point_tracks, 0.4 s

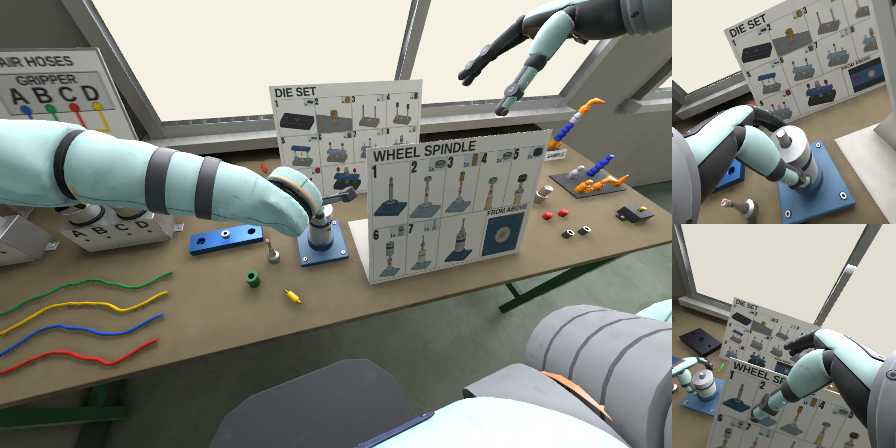R 189 -172 286, -51 56 65, -7 -78 62, 81, tips 13 -10 103, 18 89 104, 3 90 105. L -34 -25 489, 33 45 83, 40 73 -56, 66, tips 12 0 105, 20 -78 105, 5 -78 105. Base. Head -19 44. Camera 494, 5 -62 -78
0: (605.0, -35.6, 0.208)
1: (504.1, 106.1, 0.255)
2: (466.1, 73.3, 0.317)
3: (0.013, -0.010, 0.103)
4: (0.018, 0.089, 0.104)
5: (0.003, 0.090, 0.105)
10: (292.5, 177.7, 0.389)
11: (326.9, 226.2, 0.465)
12: (312.5, 198.6, 0.512)
13: (0.012, 0.000, 0.105)
14: (0.020, -0.078, 0.105)
15: (0.005, -0.078, 0.105)
base: (0.000, 0.000, 0.000)
head: (-0.330, 0.764)

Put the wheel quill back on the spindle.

0: (605.2, -35.9, 0.207)
1: (504.1, 106.0, 0.255)
2: (466.2, 73.2, 0.317)
10: (290.2, 161.0, 0.362)
11: (327.0, 215.3, 0.438)
12: (311.8, 187.4, 0.485)
13: (0.013, -0.001, 0.105)
14: (0.020, -0.077, 0.105)
15: (0.005, -0.077, 0.105)
